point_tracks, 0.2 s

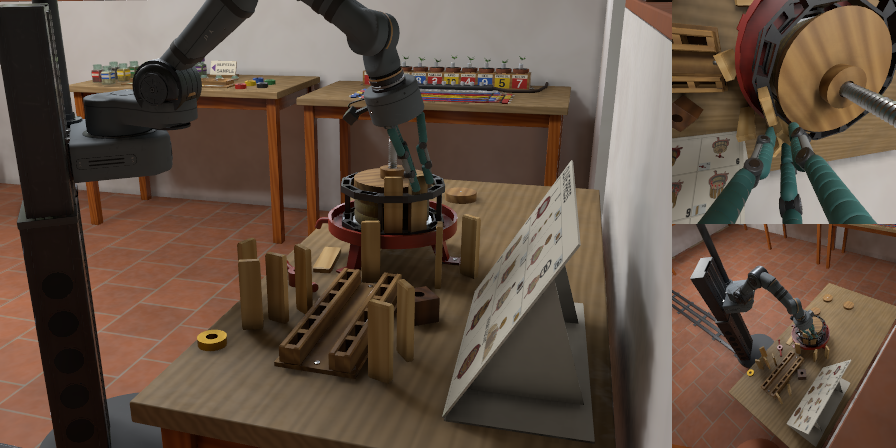R 161 -86 1370, 32 83 44, -45 -28 85, 21. Base. Camera 556, -2 -95 -32
0: (400.4, 123.1, 1.317)
1: (424.0, 181.2, 1.352)
2: (412.3, 176.3, 1.388)
base: (0.000, 0.000, 0.000)

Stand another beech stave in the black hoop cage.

0: (400.7, 123.3, 1.317)
1: (425.9, 182.3, 1.347)
2: (410.6, 175.9, 1.393)
